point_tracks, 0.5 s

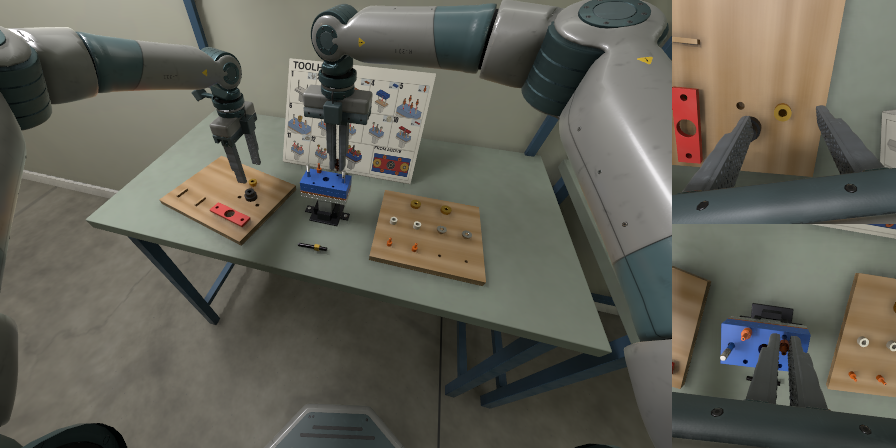R 4 -144 640, 0 66 75, 96 20 -18, 11. L -245 -154 760, 0 66 76, 26 -73 63, 76. Base. Head 2 49. Camera 1400, 0 -65 -76
0: (336.7, 113.8, 0.550)
1: (330.3, 161.5, 0.643)
2: (343.0, 163.6, 0.638)
10: (236.3, 129.0, 0.670)
11: (255.7, 158.3, 0.791)
12: (239.7, 178.8, 0.730)
base: (0.000, 0.000, 0.000)
head: (0.033, 0.855)

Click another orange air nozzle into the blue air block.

0: (336.7, 115.2, 0.552)
1: (332.4, 162.7, 0.645)
2: (340.6, 164.1, 0.641)
10: (236.5, 129.0, 0.669)
11: (255.8, 158.3, 0.790)
12: (239.8, 178.7, 0.730)
